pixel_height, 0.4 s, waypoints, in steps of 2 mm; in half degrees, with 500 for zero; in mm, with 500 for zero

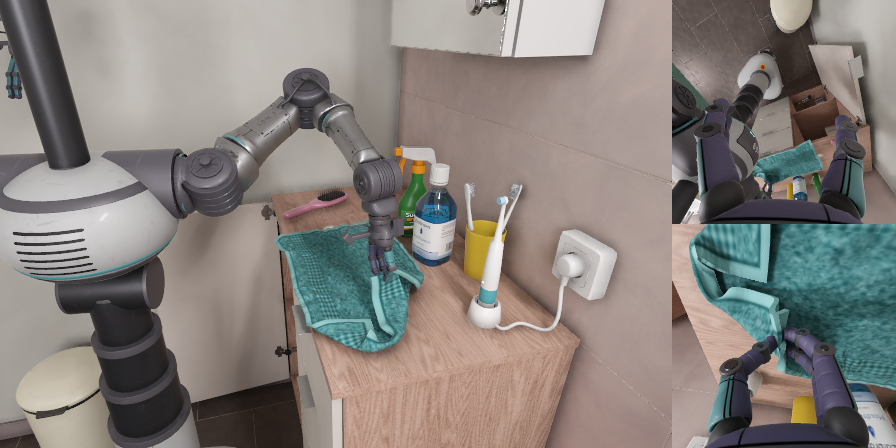R 79 392 613, 8 99 -8, -40 11 91, 1, tips 0 -10 96, 8 3 97, -8 2 96. L -576 102 827, 0 100 0, 25 0 97, 83, tips 0 50 96, 8 -49 97, -8 -49 97. Camera 1290, 0 43 90, 100 1 0

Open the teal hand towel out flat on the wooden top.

R407270459499452490499t500532472i500473479m500474479 L037089594500501501500
